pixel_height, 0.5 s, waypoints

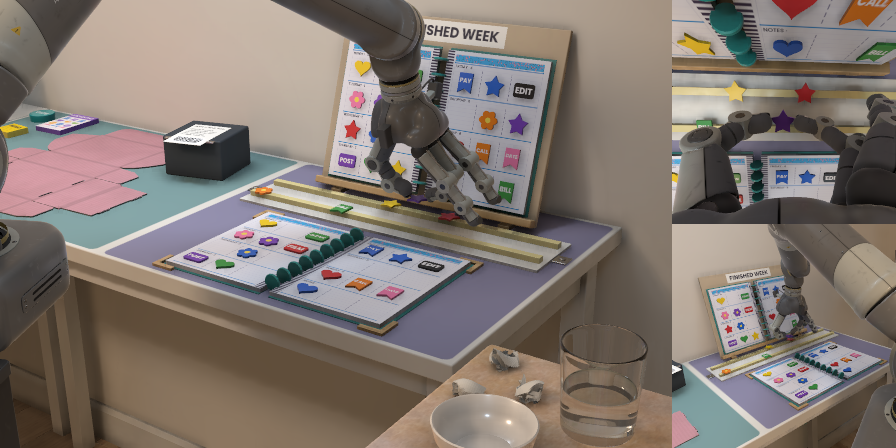R 118 536 1485, 17 97 19, 79 -2 -61, 26, tips 0 -27 158, 30 111 167, 0 22 160, -30 112 167. Base. Camera 589, -1 36 93, 100 2 0

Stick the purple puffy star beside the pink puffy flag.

R416222056501500500485t500502499i500500500m500496498r500498500 B500500500
